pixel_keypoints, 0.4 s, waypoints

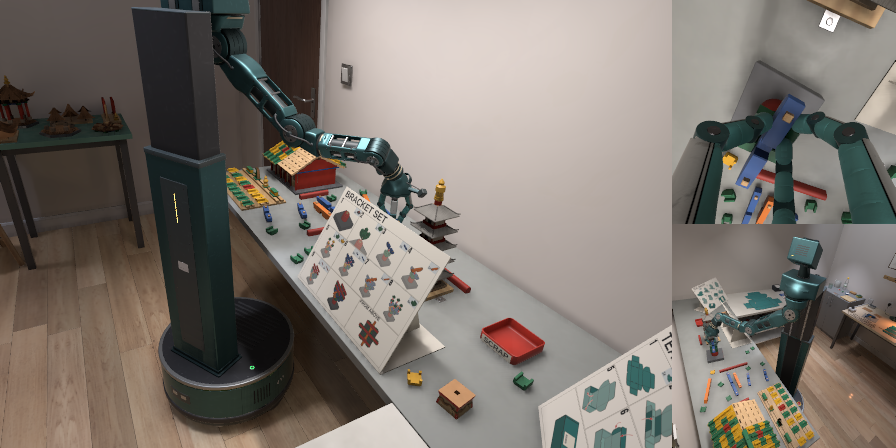R 181 -13 1383, -1 88 48, -94 15 -30, 21, tips 0 -21 153, 15 9 152, -16 9 151. Base. Camera 729, 5 -89 -45

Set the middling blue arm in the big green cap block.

R559442501560493500552495503t500509496i499495499m501495499
